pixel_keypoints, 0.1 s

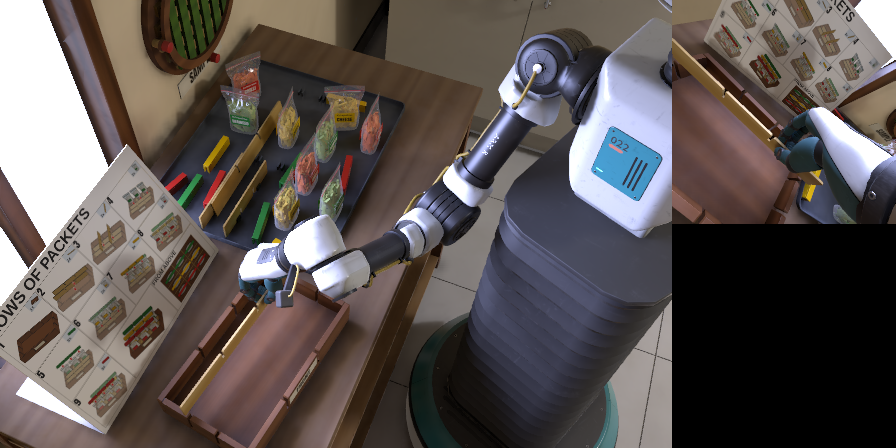R -126 132 1295, 4 60 80, -95 -23 22, 0, tips 18 43 123, 22 59 123, 5 55 120, -10 40 66, -22 39 60. Base. Camera 2044, 0 -58 -82

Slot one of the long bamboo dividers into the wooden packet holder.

R423551506436611504426608504t501519491i499492497m500493496r500500500l501500499 B500500500
